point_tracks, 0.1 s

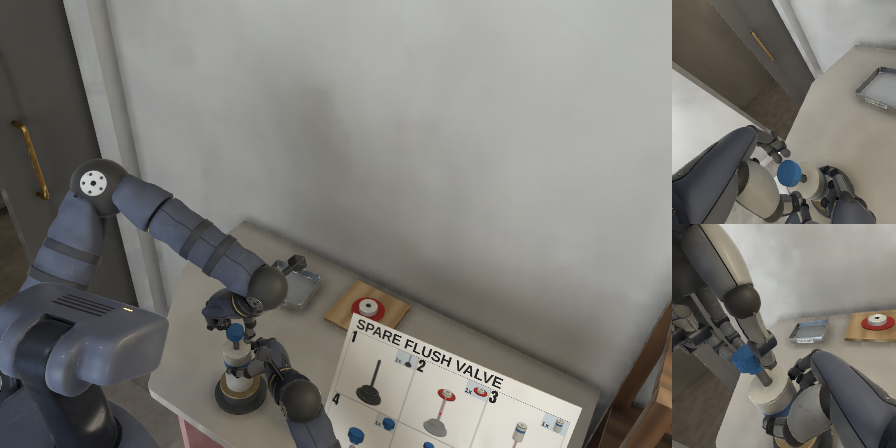R -194 277 1183, -82 21 53, 33 -58 74, 31, tips 19 15 124, 13 78 125, 6 45 63, -10 43 56, -22 41 51. L -195 206 1125, -4 78 63, 79 41 -46, 47, tips 16 -16 124, 24 -78 126, 6 -78 125, -10 -40 61, -21 -40 55. Base. Camera 1078, 4 -78 -63
0: (285.5, 353.2, 1.120)
1: (234.1, 368.2, 1.164)
2: (245.4, 349.3, 1.202)
3: (0.019, 0.015, 0.124)
4: (0.013, 0.078, 0.125)
5: (0.006, 0.045, 0.063)
6: (-0.010, 0.043, 0.056)
7: (-0.022, 0.041, 0.051)
10: (230.0, 285.1, 1.049)
11: (246.8, 337.5, 1.109)
12: (222.4, 320.4, 1.140)
13: (0.016, -0.016, 0.124)
14: (0.024, -0.078, 0.126)
15: (0.006, -0.078, 0.125)
16: (-0.010, -0.040, 0.061)
17: (-0.021, -0.040, 0.055)
base: (0.000, 0.000, 0.000)

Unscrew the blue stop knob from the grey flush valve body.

0: (285.7, 354.0, 1.121)
1: (236.1, 366.4, 1.171)
2: (244.1, 353.0, 1.198)
3: (0.019, 0.047, 0.116)
4: (0.018, 0.046, 0.117)
7: (-0.021, 0.041, 0.051)
10: (229.2, 285.3, 1.049)
11: (241.7, 340.4, 1.103)
12: (226.4, 318.2, 1.145)
13: (0.015, -0.016, 0.124)
14: (0.024, -0.077, 0.126)
15: (0.007, -0.077, 0.125)
16: (-0.010, -0.040, 0.065)
17: (-0.021, -0.040, 0.057)
